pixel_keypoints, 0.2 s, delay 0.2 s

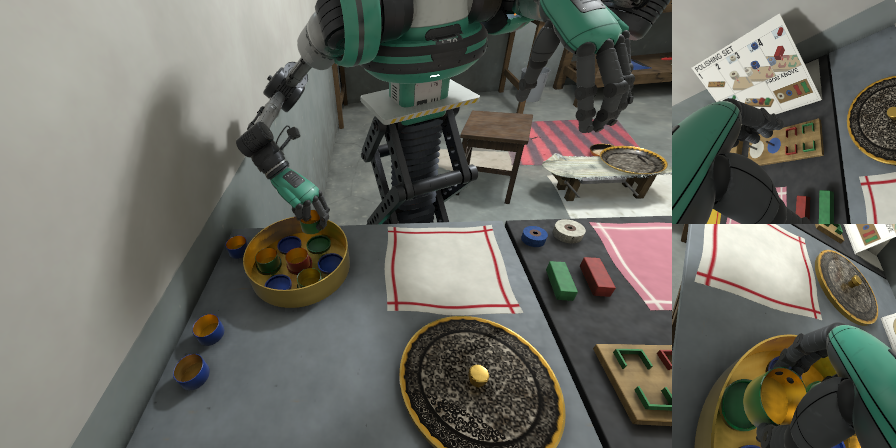R -60 -11 797, 11 76 64, 82 30 -50, 47, tips 15 14 125, 24 76 126, 6 76 125, -10 42 56, -22 41 51. L 295 -159 449, 12 76 64, -29 -59 75, 96, tips 15 12 123, 21 -106 124, 4 -106 125, -13 -107 122, -28 -104 102. Base. Camera 586, -12 -76 -64

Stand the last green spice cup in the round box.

R470440516470497510486506520t501512499i499494499m500494499r500500500l501500501 L747167500
